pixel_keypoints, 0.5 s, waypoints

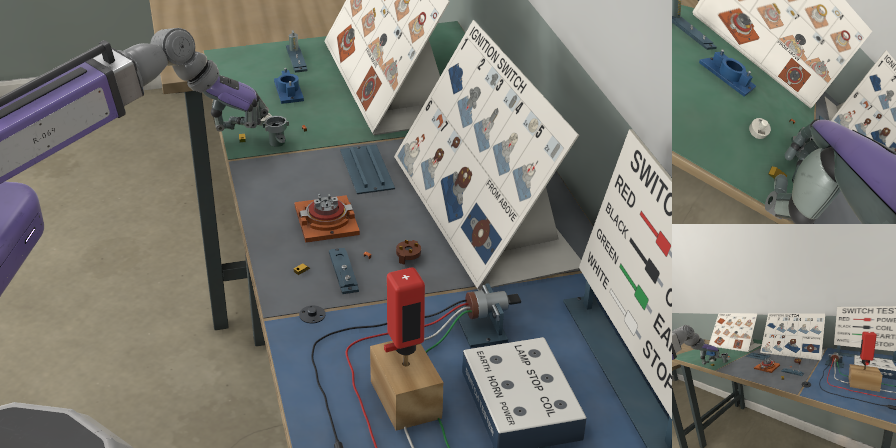R -186 -184 2208, 4 81 58, 99 -10 7, 9, tips 17 28 104, 18 67 105, 6 36 87, -8 31 78, -18 32 70. Base. Camera 1153, -3 -81 -58

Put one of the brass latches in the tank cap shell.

R402292505401372505413371505t500500500i500500500m500500499r500500500l501500501 B500500500
